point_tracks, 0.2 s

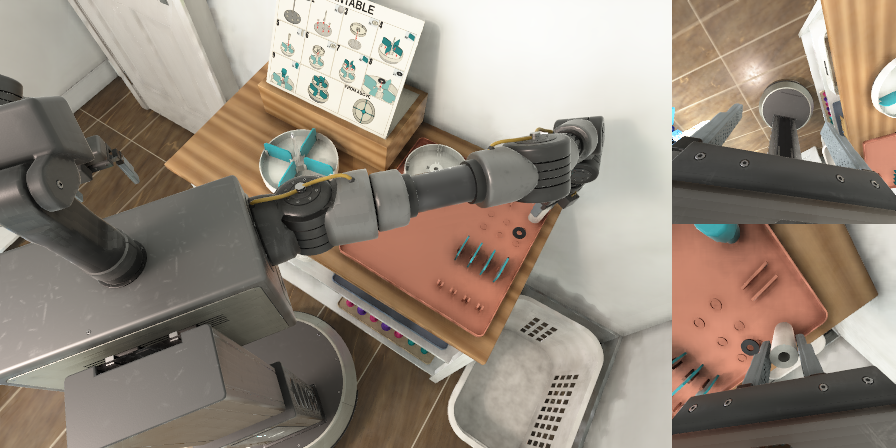R 539 -41 1044, 6 45 89, 88 -44 16, 34. L -488 -80 850, 6 45 89, 93 -34 11, 110. Base. Camera 1003, -6 -45 -89
0: (561.9, 182.5, 0.937)
1: (533.2, 211.8, 1.040)
2: (549.8, 202.8, 1.049)
10: (68.0, 150.9, 0.743)
11: (135.3, 175.5, 0.857)
12: (74.2, 195.7, 0.843)
base: (0.000, 0.000, 0.000)

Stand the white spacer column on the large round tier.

0: (562.0, 182.4, 0.937)
1: (538.4, 209.0, 1.042)
2: (544.9, 205.4, 1.045)
